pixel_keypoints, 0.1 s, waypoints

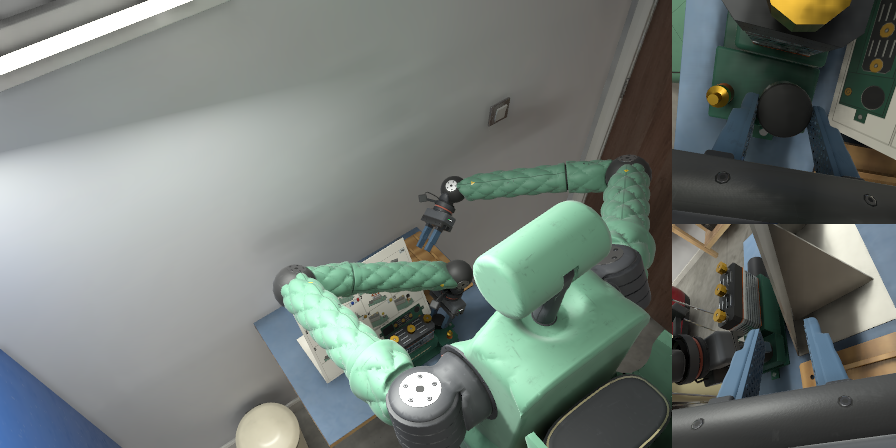R 287 71 1779, -47 88 -2, -43 -21 88, 35. L 332 303 1756, -13 74 66, -53 -62 58, 44. Base. Camera 1636, -10 -64 -76

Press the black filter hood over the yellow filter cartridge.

R604483500592534500582528500 L613603501597630499607648502 B500500500
